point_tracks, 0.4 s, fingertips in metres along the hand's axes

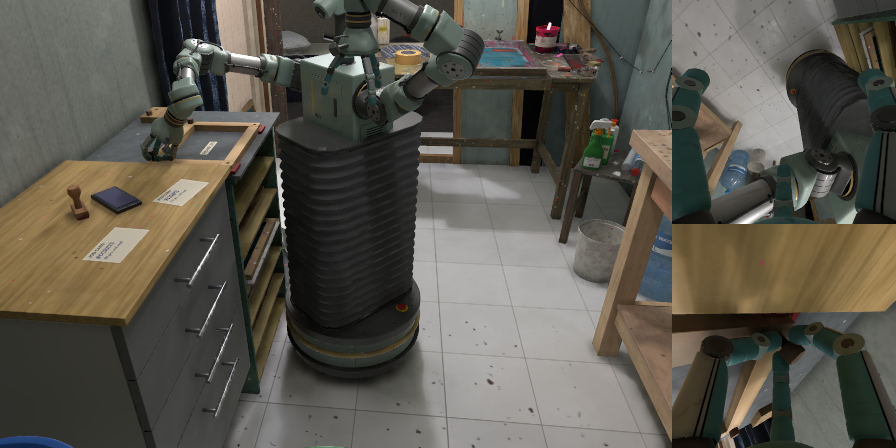R -549 -205 1630, -57 60 56, -77 -63 -10, 14, tips 0 -11 142, 15 5 144, -17 6 145. L 54 -322 1312, 2 86 51, -99 -6 15, 142, tips 0 82 147, 71 -41 147, -71 -41 147. Base. Camera 1599, -2 -86 -51
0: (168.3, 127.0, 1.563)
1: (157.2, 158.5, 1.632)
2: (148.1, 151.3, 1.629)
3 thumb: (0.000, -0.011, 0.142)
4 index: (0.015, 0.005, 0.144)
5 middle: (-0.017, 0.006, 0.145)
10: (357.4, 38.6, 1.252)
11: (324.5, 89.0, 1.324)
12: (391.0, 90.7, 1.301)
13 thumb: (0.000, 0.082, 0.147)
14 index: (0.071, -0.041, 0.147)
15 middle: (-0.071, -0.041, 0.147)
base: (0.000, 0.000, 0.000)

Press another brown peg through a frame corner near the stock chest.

0: (169.1, 127.1, 1.562)
1: (156.2, 157.2, 1.631)
2: (150.7, 152.9, 1.629)
3 thumb: (0.000, -0.014, 0.143)
4 index: (0.008, 0.005, 0.142)
5 middle: (-0.010, 0.006, 0.142)
10: (357.4, 38.5, 1.252)
11: (324.4, 89.0, 1.324)
12: (390.9, 90.7, 1.301)
